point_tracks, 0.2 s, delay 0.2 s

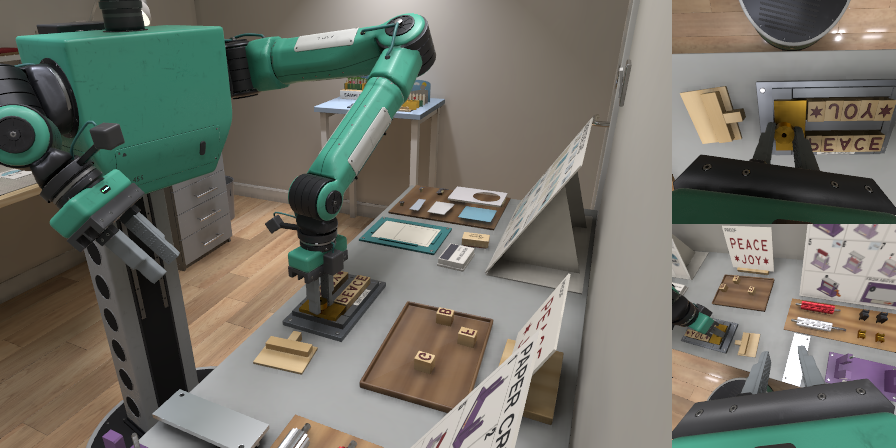R -220 47 640, 67 70 27, -7 41 -91, 38. L -28 145 943, 3 91 40, 62 -33 71, 24. Base. Camera 562, -3 -91 -41
0: (83.4, 192.6, 0.608)
1: (168.1, 250.1, 0.666)
2: (150.5, 272.3, 0.614)
10: (317.0, 243.2, 0.894)
11: (327.5, 296.3, 0.959)
12: (312.1, 306.9, 0.927)
base: (0.000, 0.000, 0.000)

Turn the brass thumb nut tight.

0: (83.4, 192.4, 0.608)
1: (168.2, 249.8, 0.666)
2: (150.6, 272.0, 0.614)
10: (315.5, 243.2, 0.897)
11: (324.1, 301.1, 0.945)
12: (313.3, 301.5, 0.945)
